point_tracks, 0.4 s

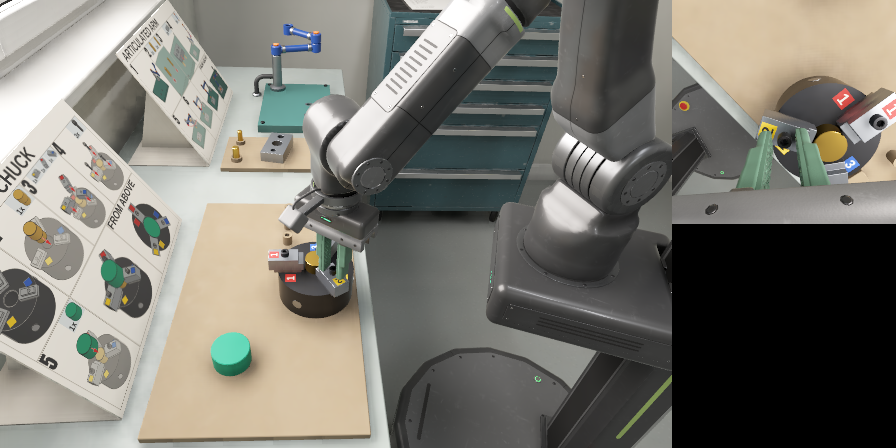R -4 63 693, -4 77 64, -84 -37 40, 21. Base. Camera 602, 4 -77 -64
0: (335.4, 201.3, 0.617)
1: (343.9, 270.3, 0.685)
2: (321.4, 259.3, 0.701)
base: (0.000, 0.000, 0.000)

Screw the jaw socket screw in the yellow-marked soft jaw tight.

0: (335.4, 201.5, 0.617)
1: (345.2, 262.3, 0.698)
2: (319.5, 267.3, 0.688)
